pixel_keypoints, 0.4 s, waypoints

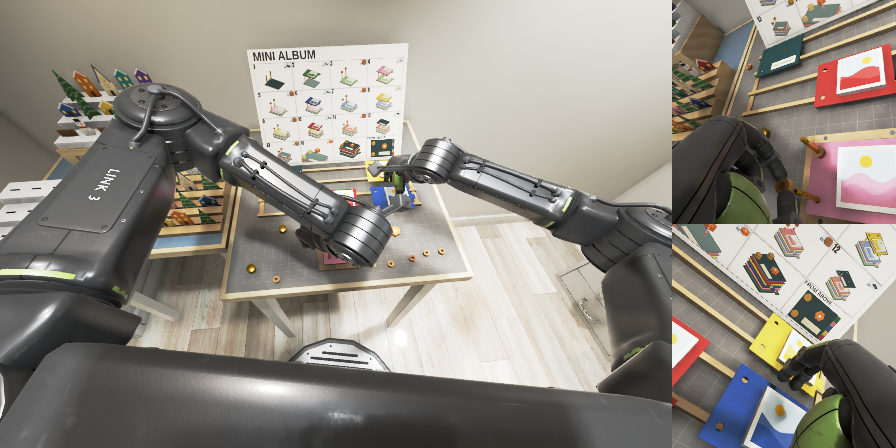R 152 -92 657, 0 54 84, -9 -84 53, 68, tips 15 5 124, 23 89 126, 6 88 125, -10 40 66, -21 39 60. L -18 48 533, 1 55 83, 61 66 -44, 3, tips 18 -34 106, 19 -58 108, 7 -45 63, -10 -42 56, -22 -42 51. Base. Head 5 57. Camera 546, 0 -55 -84

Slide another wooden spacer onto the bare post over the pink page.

R566395500559469497552428503t500499500i500500500m500499500r500500500l500500500 L489490525494540523490532518t501496498i501506497m500500500r500500500l500500500 B500500500
